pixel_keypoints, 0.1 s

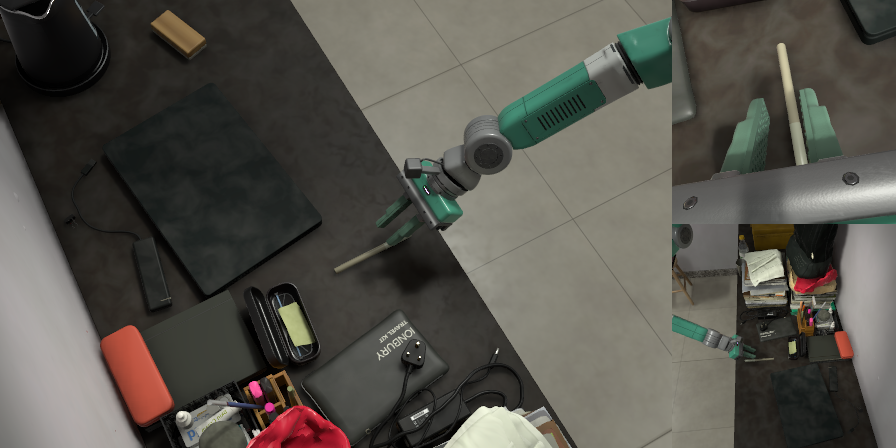R 90 11 1347, -65 60 47, -46 -80 38, 26. Base. Camera 2050, -1 -42 -91

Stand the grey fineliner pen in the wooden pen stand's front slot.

R596458520553536520541508518 B500500500
